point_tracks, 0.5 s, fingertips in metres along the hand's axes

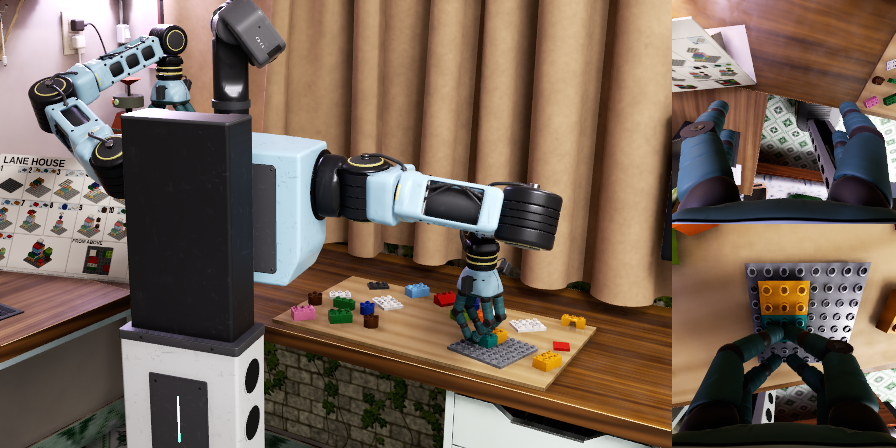R 279 210 1707, 0 96 28, 70 20 -68, 0, tips 19 -7 130, 19 8 130, -19 10 131, -19 -10 131. L -377 -197 1987, -1 96 27, 94 10 -32, 112, tips 19 66 131, 19 -66 131, -19 -66 131, -19 66 131. Base. Camera 1453, 1 -96 -27
0: (479.9, 272.1, 1.674)
1: (472.8, 328.3, 1.714)
2: (481.1, 331.2, 1.700)
3 thumb: (0.019, -0.007, 0.130)
4 index: (0.019, 0.008, 0.130)
5 middle: (-0.019, 0.010, 0.131)
6 ring: (-0.019, -0.010, 0.131)
10: (168.6, 84.1, 1.955)
11: (196.3, 138.8, 1.966)
12: (145.5, 134.9, 2.008)
13 thumb: (0.019, 0.066, 0.131)
14 index: (0.019, -0.066, 0.131)
15 middle: (-0.019, -0.066, 0.131)
16 ring: (-0.019, 0.066, 0.131)
base: (0.000, 0.000, 0.000)

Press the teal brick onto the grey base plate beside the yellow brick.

0: (481.2, 265.4, 1.672)
1: (466.2, 319.6, 1.722)
2: (488.9, 327.4, 1.685)
3 thumb: (0.019, -0.027, 0.133)
4 index: (0.019, 0.024, 0.134)
5 middle: (-0.019, 0.015, 0.131)
6 ring: (-0.019, -0.014, 0.131)
10: (170.0, 84.0, 1.957)
11: (197.6, 138.7, 1.968)
12: (146.8, 134.7, 2.009)
